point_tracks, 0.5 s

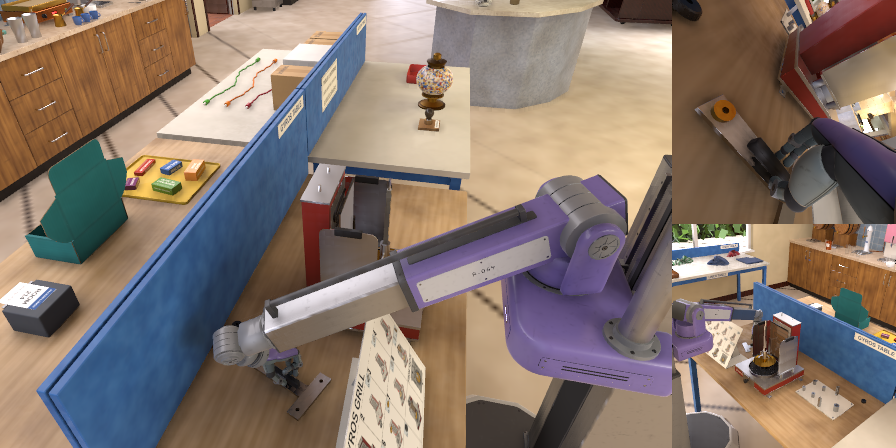R -121 382 1160, 29 87 39, 57 -49 66, 22, tips 15 29 122, 24 66 123, 6 66 123, -8 31 78, -18 32 70. Base. Camera 1021, -1 -81 -59
0: (270.5, 338.1, 1.113)
1: (281.5, 381.0, 1.146)
2: (292.1, 369.3, 1.174)
3: (0.015, 0.029, 0.122)
4: (0.024, 0.066, 0.123)
5: (0.006, 0.066, 0.123)
6: (-0.008, 0.031, 0.078)
7: (-0.018, 0.032, 0.070)
base: (0.000, 0.000, 0.000)

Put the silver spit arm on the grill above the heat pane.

0: (270.5, 338.9, 1.114)
1: (282.8, 380.2, 1.152)
2: (290.5, 371.7, 1.172)
3: (0.015, 0.035, 0.122)
4: (0.024, 0.059, 0.122)
5: (0.006, 0.058, 0.123)
